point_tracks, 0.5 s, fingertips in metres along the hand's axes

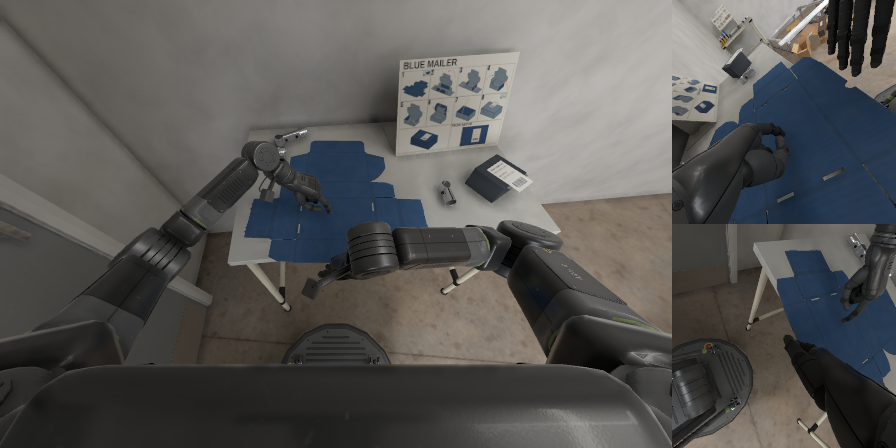R 37 159 520, 23 80 55, -46 -41 78, 28, tips 55 104 74, 27 140 101, 4 153 102, -17 145 98, -40 123 85. L -85 -47 697, -5 54 84, -100 3 -8, 0, tips 33 -78 95, 29 -110 121, 5 -40 64, -10 -38 58, -22 -38 54. Base. Head 0 55. Camera 588, 0 -54 -84
0: (339.5, 254.2, 0.454)
1: (356.4, 298.5, 0.501)
2: (345.6, 285.0, 0.539)
3 thumb: (0.055, 0.104, 0.074)
4 index: (0.027, 0.140, 0.101)
5 middle: (0.004, 0.153, 0.102)
6 ring: (-0.017, 0.145, 0.098)
7 little: (-0.040, 0.123, 0.085)
10: (305.6, 181.0, 0.596)
11: (304.5, 208.0, 0.696)
12: (311.0, 207.8, 0.698)
13 thumb: (0.033, -0.078, 0.095)
14 index: (0.029, -0.110, 0.121)
15 middle: (0.005, -0.040, 0.064)
16 ring: (-0.010, -0.038, 0.058)
17 little: (-0.022, -0.038, 0.054)
base: (0.000, 0.000, 0.000)
head: (-0.001, 0.959)

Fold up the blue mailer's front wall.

0: (331.4, 260.0, 0.450)
1: (348.4, 304.6, 0.497)
2: (338.5, 290.2, 0.535)
4 index: (0.027, 0.143, 0.097)
6 ring: (-0.018, 0.145, 0.097)
7 little: (-0.040, 0.123, 0.086)
10: (305.6, 181.0, 0.597)
11: (304.5, 207.9, 0.697)
12: (311.0, 207.8, 0.698)
13 thumb: (0.032, -0.078, 0.095)
14 index: (0.030, -0.109, 0.122)
